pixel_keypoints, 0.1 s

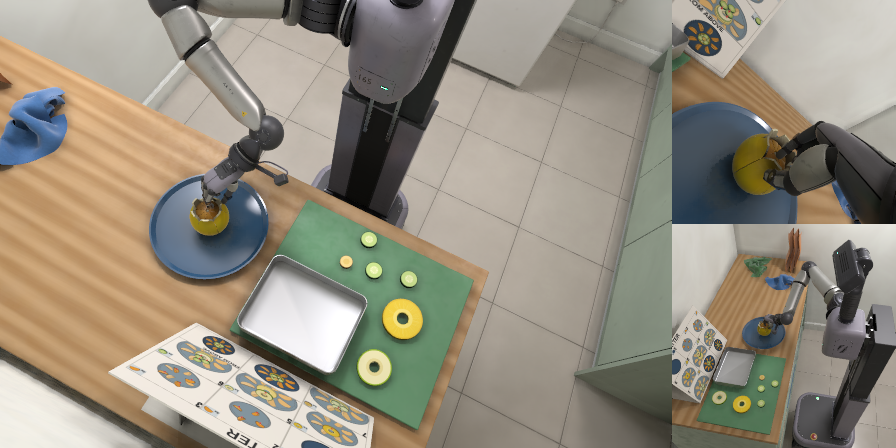R -260 -47 1021, -30 52 80, -78 35 -52, 9, tips 13 24 105, 13 54 105, 5 37 58, -8 34 54. Base. Camera 1016, 10 -42 -90

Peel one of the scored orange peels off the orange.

R385411485388458488372467484t500500500i500499500m500500502r500500500 B500500500
